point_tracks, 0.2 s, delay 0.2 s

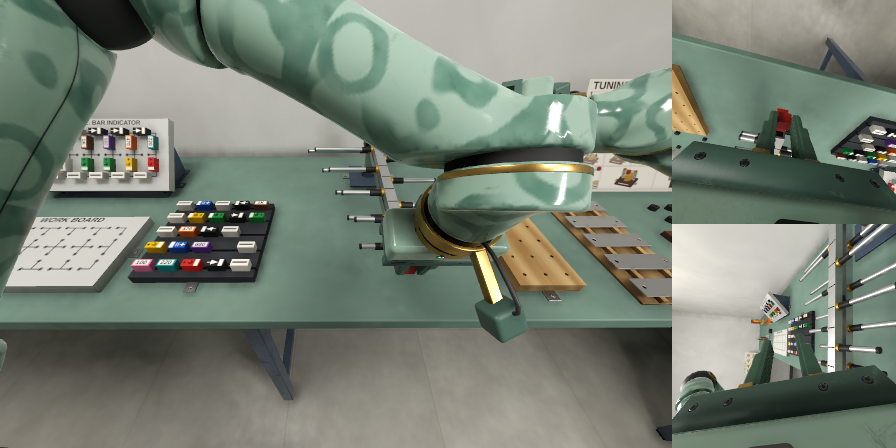R 153 -131 366, -83 -11 55, 44 48 76, 32. L 104 58 340, -1 45 89, -100 0 -1, 19. Base. Head 17 43. Camera 431, 0 -73 -68
0: (541.6, 127.3, 0.300)
1: (435.5, 121.7, 0.346)
2: (439.8, 147.7, 0.386)
10: (446.1, 226.9, 0.233)
11: (396.5, 264.8, 0.340)
12: (424.3, 264.8, 0.340)
base: (0.000, 0.000, 0.000)
head: (0.299, 0.750)

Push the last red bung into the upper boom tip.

0: (541.4, 127.3, 0.300)
1: (435.3, 121.7, 0.346)
2: (439.6, 147.7, 0.386)
10: (440.5, 214.7, 0.246)
11: (401.0, 254.8, 0.353)
12: (414.8, 254.8, 0.353)
